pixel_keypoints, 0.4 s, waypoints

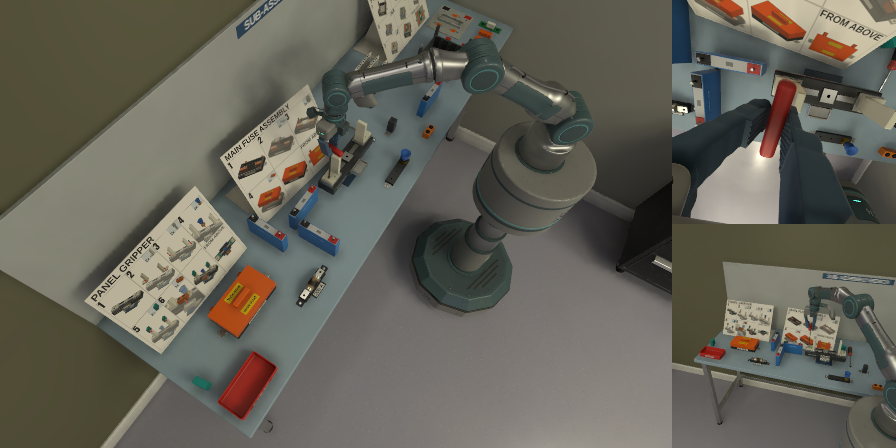R -12 -245 1342, -5 46 89, 60 -70 40, 17. Base. Camera 1334, 6 -47 -88

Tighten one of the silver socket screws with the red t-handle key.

R497348504494389506498383501 B500500500
